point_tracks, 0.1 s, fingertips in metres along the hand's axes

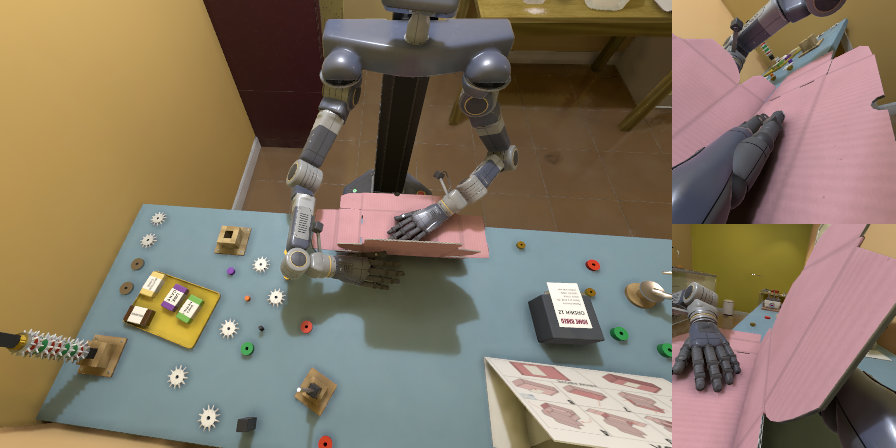R 101 115 894, 53 7 85, 84 11 -53, 27, tips 52 105 75, 27 141 100, 5 153 102, -17 145 98, -40 122 87. L 252 25 1037, -29 55 79, 84 -26 48, 31, tips 55 -104 74, 27 -144 96, 4 -156 98, -17 -147 94, -40 -124 84. Base. Camera 1641, -6 -49 -87
0: (349.4, 263.7, 0.792)
1: (362.0, 260.4, 0.907)
2: (376.4, 263.3, 0.882)
3 thumb: (0.052, 0.105, 0.075)
4 index: (0.027, 0.141, 0.100)
5 middle: (0.005, 0.153, 0.102)
6 ring: (-0.017, 0.145, 0.098)
7 little: (-0.040, 0.122, 0.087)
10: (427.1, 209.8, 0.942)
11: (414.0, 228.2, 1.049)
12: (403.2, 232.2, 1.024)
13 thumb: (0.055, -0.104, 0.074)
14 index: (0.027, -0.144, 0.096)
15 middle: (0.004, -0.156, 0.098)
16 ring: (-0.017, -0.147, 0.094)
17 little: (-0.040, -0.124, 0.084)
base: (0.000, 0.000, 0.000)

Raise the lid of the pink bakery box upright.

0: (351.8, 250.3, 0.781)
1: (361.0, 245.0, 0.898)
2: (376.3, 248.4, 0.877)
3 thumb: (0.057, 0.104, 0.074)
4 index: (0.027, 0.143, 0.097)
5 middle: (0.005, 0.154, 0.101)
6 ring: (-0.018, 0.144, 0.098)
7 little: (-0.040, 0.123, 0.085)
10: (426.2, 211.3, 0.946)
11: (413.8, 228.8, 1.054)
12: (403.6, 232.8, 1.032)
14 index: (0.026, -0.143, 0.097)
15 middle: (0.003, -0.150, 0.105)
16 ring: (-0.019, -0.141, 0.101)
17 little: (-0.041, -0.122, 0.085)
